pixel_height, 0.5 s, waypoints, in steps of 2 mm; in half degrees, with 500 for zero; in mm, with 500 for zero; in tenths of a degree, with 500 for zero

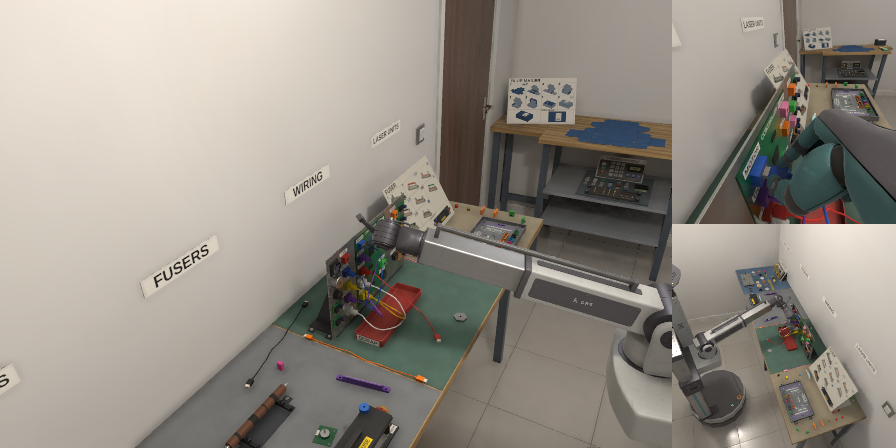R 51 843 1414, -52 75 42, 62 -2 79, 0, tips 17 37 122, 16 62 122, 7 32 70, -8 29 64, -17 31 56. Base. Camera 1964, -3 47 88, 100 6 0

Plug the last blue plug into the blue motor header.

R367244561497502503500t503521491i503480494m500500501r500500499l500500500 B500500500
